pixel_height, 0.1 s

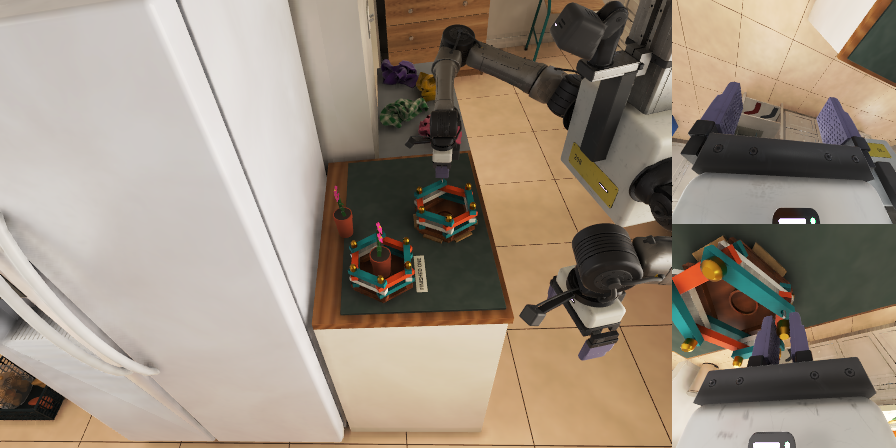R 194 897 1048, 0 100 0, 22 0 97, 16. L 296 689 381, 0 100 0, -15 0 99, 94. Base. Camera 1036, -11 71 69, 99 15 0

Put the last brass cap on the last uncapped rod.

R441172134500500500484 L574323347 B500500500
